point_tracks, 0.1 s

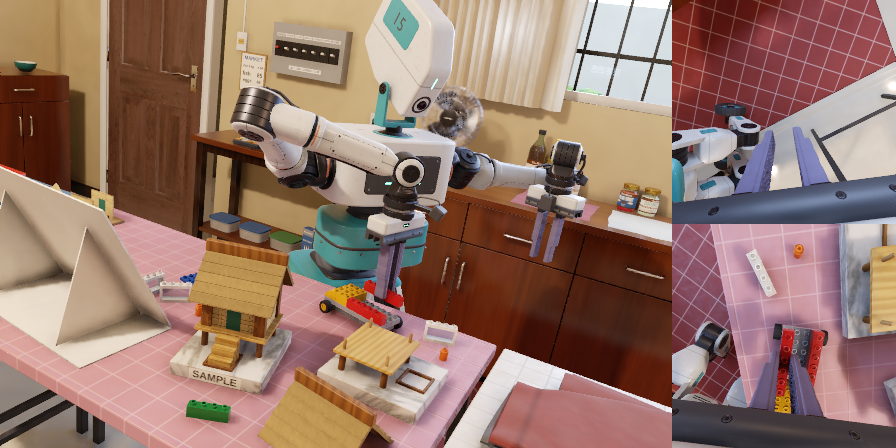R 101 138 1205, -13 94 31, -70 13 -70, 14. L 518 77 1465, -13 94 31, 65 32 -69, 27. Base. Camera 1371, 13 -94 -31
0: (393.4, 235.2, 1.168)
1: (389.1, 287.5, 1.217)
2: (378.5, 291.0, 1.193)
10: (551.7, 208.5, 1.428)
11: (548.6, 256.9, 1.449)
12: (531.8, 250.3, 1.482)
base: (0.000, 0.000, 0.000)

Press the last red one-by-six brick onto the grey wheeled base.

0: (393.0, 235.5, 1.167)
1: (386.7, 288.5, 1.212)
2: (380.4, 290.6, 1.197)
10: (551.6, 208.4, 1.428)
11: (548.6, 256.9, 1.449)
12: (531.8, 250.3, 1.482)
